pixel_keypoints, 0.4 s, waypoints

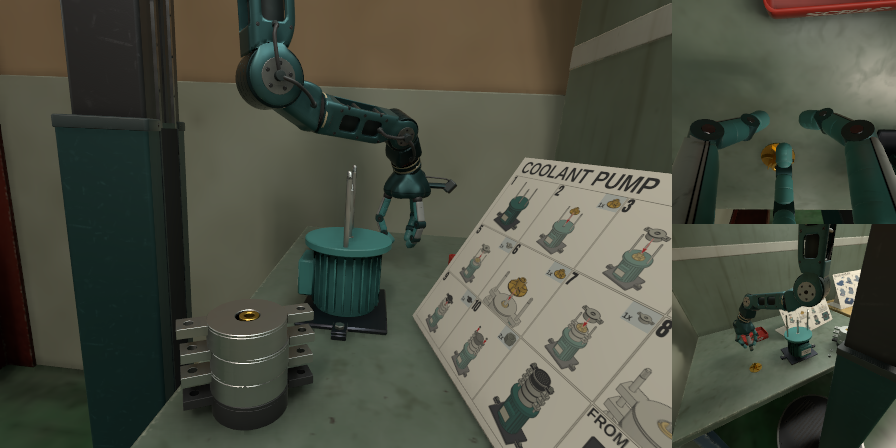R 148 31 845, -4 97 22, -57 16 -80, 36, tips 0 -26 153, 23 13 153, -22 13 153. Base. Camera 287, 5 -97 -23

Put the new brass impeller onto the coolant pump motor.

R524440519525515518518523520t500499500i500500500m501500500 B500500500
